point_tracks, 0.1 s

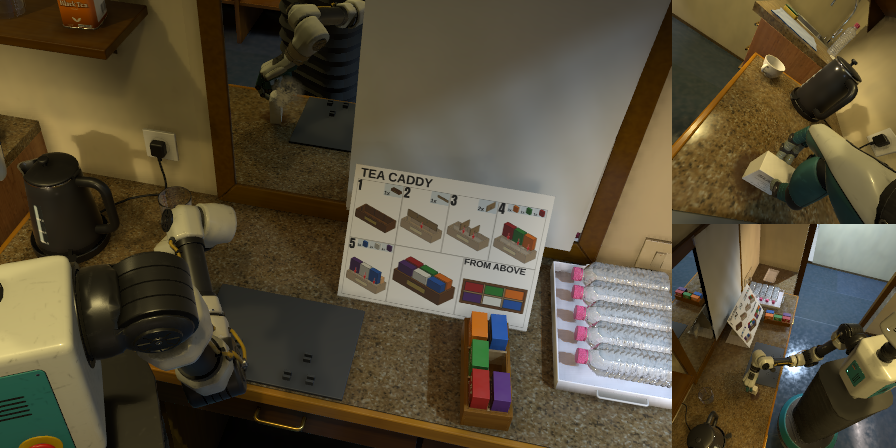R -336 118 1525, -3 73 68, -90 -31 30, 27, tips 15 26 124, 24 67 125, 7 67 125, -10 40 62, -21 39 56. Base. Camera 1230, 3 -73 -68
0: (168.0, 238.1, 1.443)
1: (184.7, 282.7, 1.518)
2: (166.2, 275.2, 1.531)
3: (0.015, 0.026, 0.124)
4: (0.024, 0.067, 0.125)
5: (0.007, 0.067, 0.125)
6: (-0.010, 0.040, 0.062)
7: (-0.021, 0.039, 0.056)
base: (0.000, 0.000, 0.000)

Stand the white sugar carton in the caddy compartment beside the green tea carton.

0: (166.8, 223.3, 1.414)
1: (180.9, 268.3, 1.491)
2: (167.9, 263.3, 1.500)
3: (0.016, 0.043, 0.120)
4: (0.023, 0.058, 0.123)
5: (0.006, 0.059, 0.123)
6: (-0.010, 0.040, 0.059)
7: (-0.021, 0.039, 0.054)
